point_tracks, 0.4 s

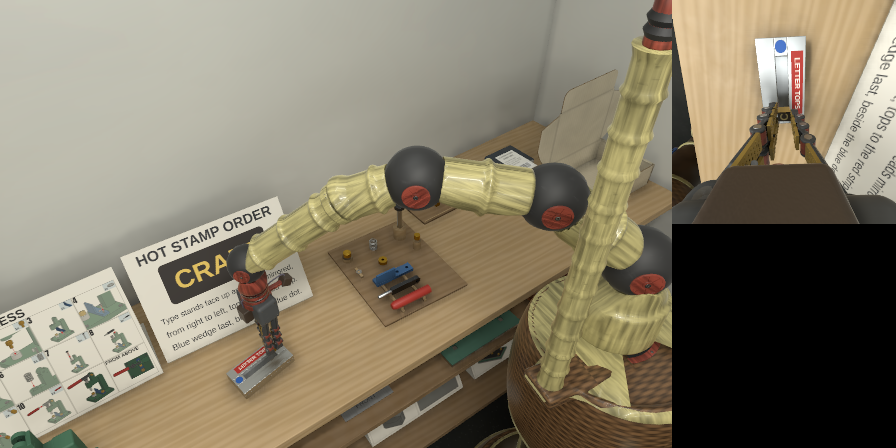R -162 288 1265, 9 74 66, -67 -45 59, 19. Base. Camera 1113, -9 -74 -66
0: (259.5, 309.7, 1.186)
1: (273.4, 345.3, 1.254)
2: (263.9, 336.1, 1.277)
base: (0.000, 0.000, 0.000)

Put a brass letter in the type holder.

0: (260.4, 314.8, 1.197)
1: (272.0, 347.5, 1.271)
2: (267.1, 342.7, 1.283)
